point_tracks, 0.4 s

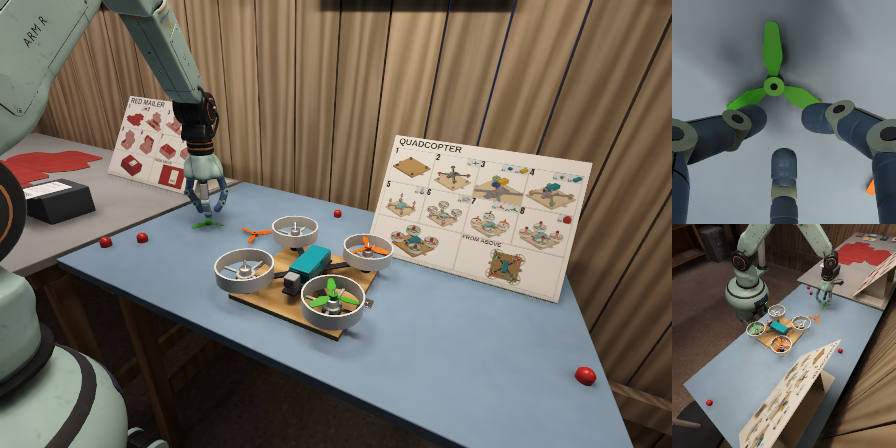R -336 -39 822, -6 89 44, 97 15 -18, 27, tips 0 -21 146, 19 11 147, -19 11 147. Base. Camera 406, 7 -89 -45
0: (201.9, 163.5, 0.768)
1: (199.8, 206.8, 0.826)
2: (215.9, 209.3, 0.817)
3: (0.000, -0.021, 0.146)
4: (0.019, 0.011, 0.147)
5: (-0.019, 0.011, 0.147)
base: (0.000, 0.000, 0.000)

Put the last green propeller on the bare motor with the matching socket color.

0: (199.9, 169.5, 0.788)
1: (198.1, 211.0, 0.846)
2: (214.1, 213.6, 0.838)
4: (0.019, 0.010, 0.147)
